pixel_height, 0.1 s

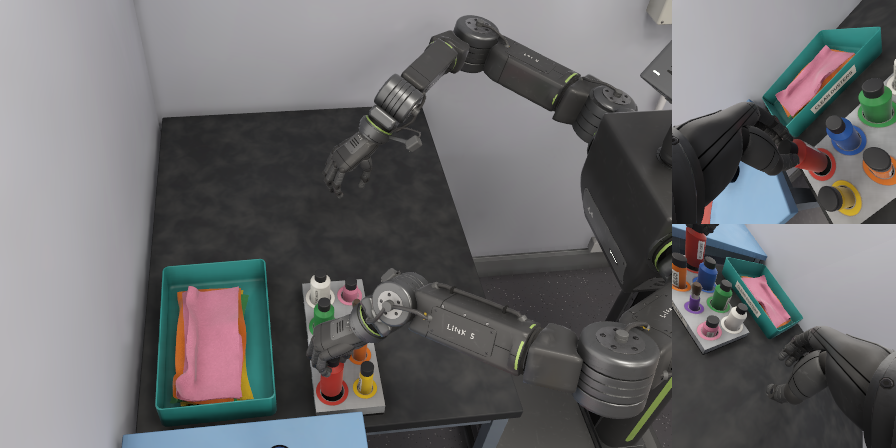R 52 927 963, -1 100 0, -89 -1 -45, 36, tips 12 15 104, 18 64 105, 3 64 105, -11 64 102, -24 66 92. L 19 968 605, 0 100 -1, 100 0 1, 16, tips 13 -23 105, 18 -52 105, 3 -51 105, -11 -46 102, -23 -47 92. Base. Camera 1107, 2 73 68, 100 -3 0

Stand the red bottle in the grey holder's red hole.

R349187180500500500501t500500500m500501500r500499500l500500500 L332358135500500500485t501483495i499508498m500509496r500500500l500500500 B500500500
